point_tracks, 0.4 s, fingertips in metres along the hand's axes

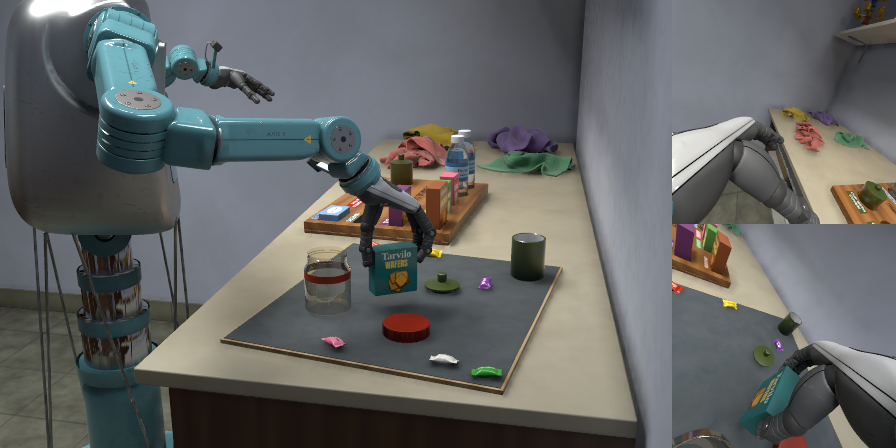R 92 49 1211, 2 96 28, 95 -11 29, 68, tips 15 3 125, 24 86 126, 6 86 125. L -192 -332 2003, 81 58 -1, -22 28 -94, 96, tips 15 12 123, 21 -106 124, 4 -106 125. Base. Camera 484, -2 -96 -28
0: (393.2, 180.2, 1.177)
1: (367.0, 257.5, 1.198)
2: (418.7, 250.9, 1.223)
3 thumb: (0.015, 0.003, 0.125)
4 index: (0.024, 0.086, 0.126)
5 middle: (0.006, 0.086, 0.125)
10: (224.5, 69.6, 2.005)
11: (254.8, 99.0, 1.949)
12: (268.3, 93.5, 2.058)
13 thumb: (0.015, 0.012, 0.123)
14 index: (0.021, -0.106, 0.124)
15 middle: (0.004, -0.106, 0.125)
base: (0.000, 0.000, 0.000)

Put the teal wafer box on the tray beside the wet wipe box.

0: (392.5, 177.4, 1.179)
1: (370.6, 254.0, 1.202)
2: (413.6, 248.6, 1.223)
3 thumb: (0.015, 0.012, 0.125)
4 index: (0.023, 0.080, 0.126)
5 middle: (0.006, 0.082, 0.125)
10: (224.5, 69.6, 2.005)
11: (254.7, 99.0, 1.949)
12: (268.3, 93.5, 2.058)
